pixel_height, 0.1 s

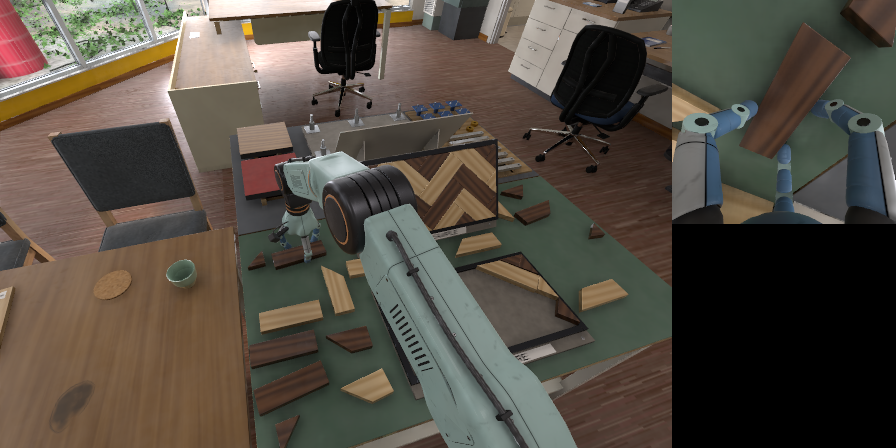R -94 702 574, 1 100 -4, -35 4 94, 69, tips 0 -42 147, 37 22 147, -37 21 147. Base. Camera 722, 0 72 69, 100 0 0

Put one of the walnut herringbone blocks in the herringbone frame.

R302247021500500500482t500500499i495497500m505497500 B500500500
